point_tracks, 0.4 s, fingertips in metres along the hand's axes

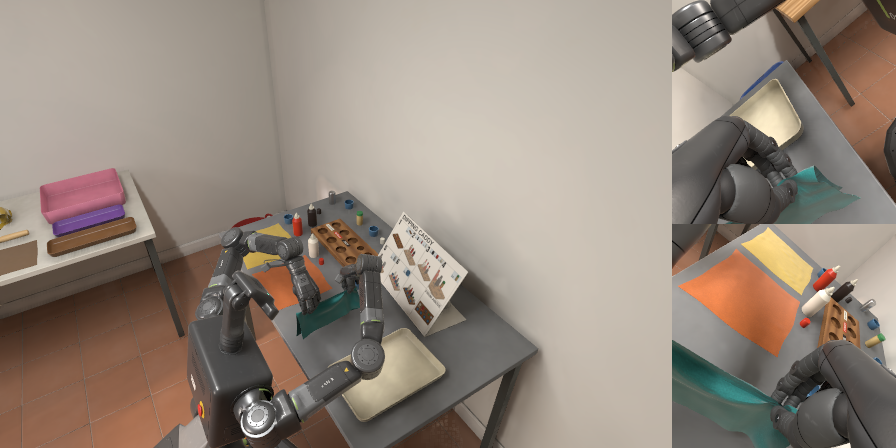R 46 242 1579, 2 81 59, -48 -51 71, 0, tips 15 43 122, 21 58 125, 4 57 125, -12 53 122, -28 54 109. L -111 298 1509, 4 82 56, -49 -47 73, 0, tips 16 -45 122, 21 -58 125, 4 -58 124, -12 -54 122, -27 -56 109. Base. Camera 1281, -2 -81 -58
0: (347.6, 264.6, 1.508)
1: (349.0, 290.9, 1.572)
2: (346.3, 287.5, 1.586)
3 thumb: (0.015, 0.043, 0.122)
4 index: (0.021, 0.058, 0.125)
5 middle: (0.004, 0.057, 0.125)
6 ring: (-0.012, 0.053, 0.122)
7 little: (-0.028, 0.054, 0.109)
10: (300.2, 282.7, 1.442)
11: (301.9, 306.5, 1.517)
12: (304.4, 310.1, 1.502)
13 thumb: (0.016, -0.045, 0.122)
14 index: (0.021, -0.058, 0.125)
15 middle: (0.004, -0.058, 0.124)
16 ring: (-0.012, -0.054, 0.122)
17 little: (-0.027, -0.056, 0.109)
base: (0.000, 0.000, 0.000)

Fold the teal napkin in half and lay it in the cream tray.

0: (347.9, 263.9, 1.507)
1: (349.3, 290.3, 1.571)
2: (346.6, 286.9, 1.585)
3 thumb: (0.017, 0.052, 0.119)
4 index: (0.020, 0.050, 0.122)
5 middle: (0.004, 0.054, 0.124)
6 ring: (-0.012, 0.054, 0.122)
10: (299.9, 282.0, 1.440)
11: (301.6, 305.9, 1.515)
12: (304.1, 309.5, 1.500)
13 thumb: (0.017, -0.054, 0.118)
14 index: (0.021, -0.049, 0.122)
15 middle: (0.004, -0.055, 0.123)
16 ring: (-0.012, -0.053, 0.122)
